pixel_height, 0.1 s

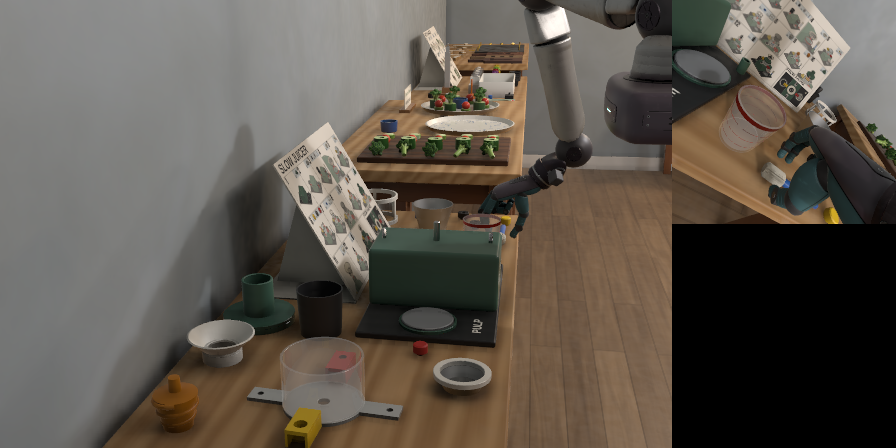R 354 569 1706, -14 99 9, -95 -16 26, 39, tips 15 20 124, 24 73 125, 6 74 125, -10 40 66, -21 39 60. Base. Camera 603, -1 30 95, 100 3 0

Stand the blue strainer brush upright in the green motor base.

R500236017500500500500t499500500i500500500m500500501r500500500l500500500 B500500500
